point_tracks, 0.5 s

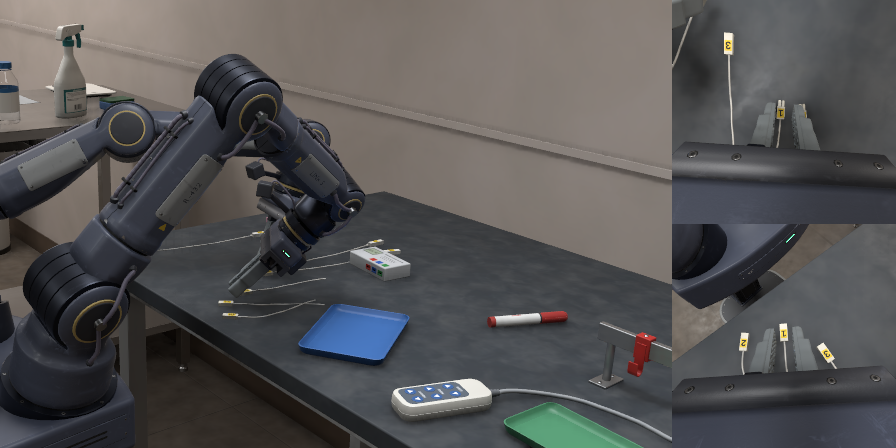R -160 100 1477, -73 66 14, -9 -30 95, 19. L -123 59 1622, -34 94 10, -51 -27 82, 19. Camera 568, 4 -96 -29
0: (290.2, 235.9, 1.460)
1: (236.5, 289.0, 1.458)
2: (236.9, 280.4, 1.495)
10: (288.4, 193.1, 1.609)
11: (261.4, 252.8, 1.637)
12: (271.1, 259.4, 1.606)

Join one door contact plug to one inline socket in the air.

0: (286.0, 238.9, 1.459)
1: (232.2, 291.9, 1.458)
2: (232.7, 283.2, 1.495)
10: (290.5, 195.9, 1.608)
11: (263.7, 255.7, 1.637)
12: (273.5, 262.3, 1.605)
